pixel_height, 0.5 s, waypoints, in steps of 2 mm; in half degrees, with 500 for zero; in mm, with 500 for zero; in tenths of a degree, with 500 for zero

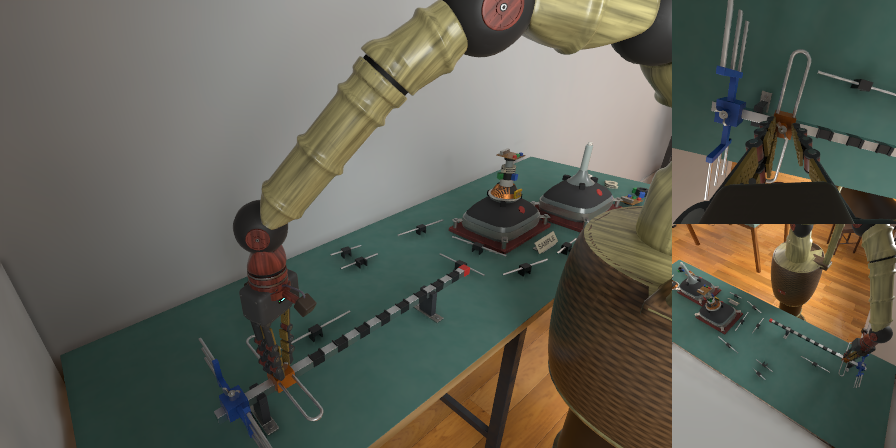R -131 557 533, -1 100 0, 58 1 81, 25. Base. Camera 1432, -2 47 88, 100 5 0

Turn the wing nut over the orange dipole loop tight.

R279360437500500499514 B500500500
